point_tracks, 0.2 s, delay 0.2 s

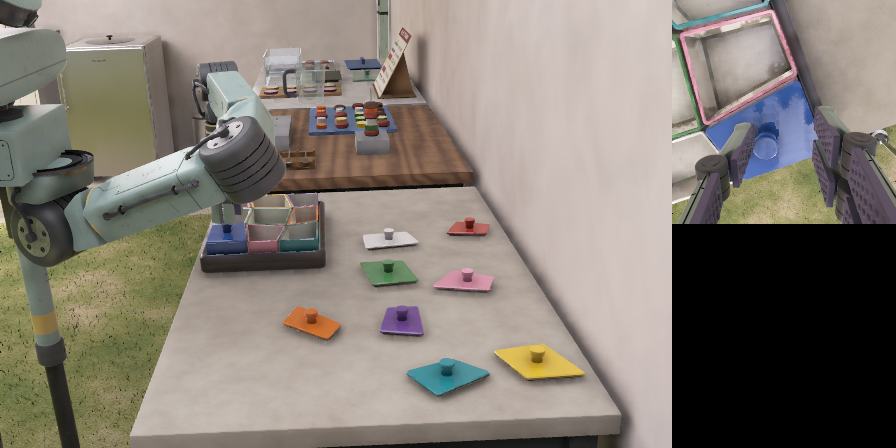R -201 -27 1450, 4 94 35, -36 34 -87, 43. Base. Camera 1409, -4 -94 -35
0: (223.7, 147.9, 1.408)
1: (237.4, 203.6, 1.477)
2: (221.5, 214.5, 1.423)
base: (0.000, 0.000, 0.000)

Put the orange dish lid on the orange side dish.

0: (248.6, 158.4, 1.319)
1: (261.0, 217.1, 1.390)
2: (246.0, 229.3, 1.334)
